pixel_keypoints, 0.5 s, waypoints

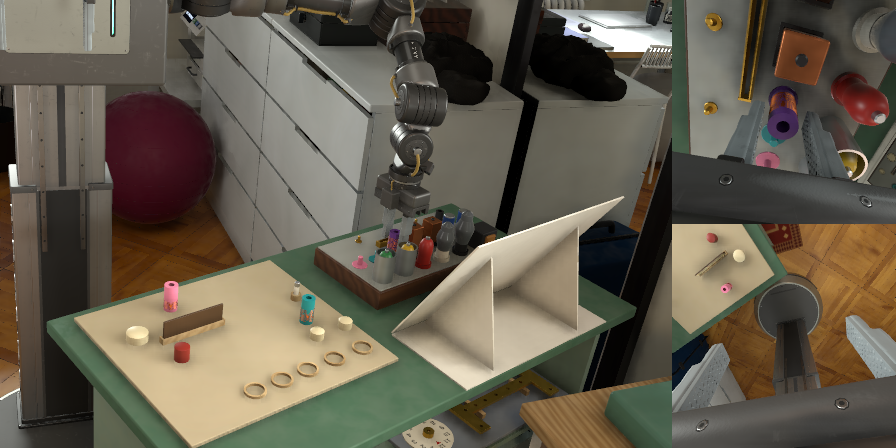R -433 -273 1321, -12 88 46, -93 5 -36, 110. L 121 25 1812, -12 88 46, 64 42 -64, 37. Base. Camera 925, 12 -88 -46

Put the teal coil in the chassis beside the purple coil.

R208121500 L561408471561500471542482472 B500500500
